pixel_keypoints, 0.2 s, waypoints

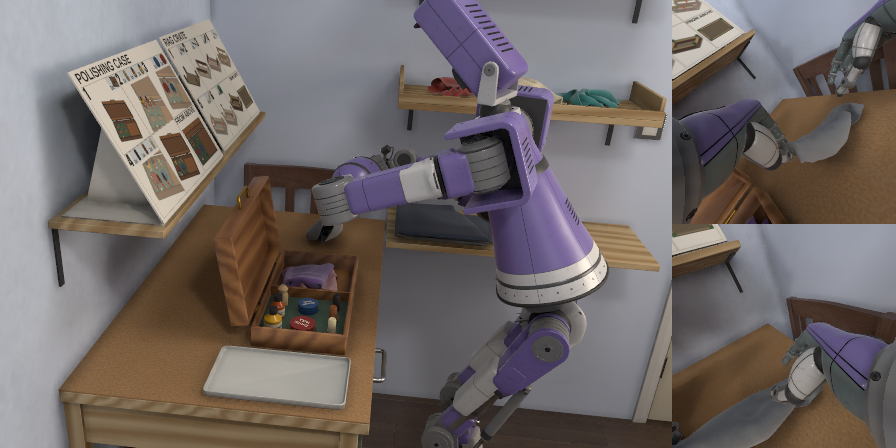R 14 -95 1986, -65 74 -17, -58 -35 73, 24, tips 15 20 124, 15 74 125, 6 43 75, -10 40 66. L -14 -36 1835, -25 81 53, 71 52 -46, 0, tips 15 -40 123, 17 -55 124, 7 -45 63, -10 -43 55. Base. Camera 826, 5 -92 -39

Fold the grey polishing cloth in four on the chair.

R529409500507455502500450498t500500500i500500500m500500500r500500500 L508408492497464494492458493t502484494i503514494m500500501r500500500 B500500500
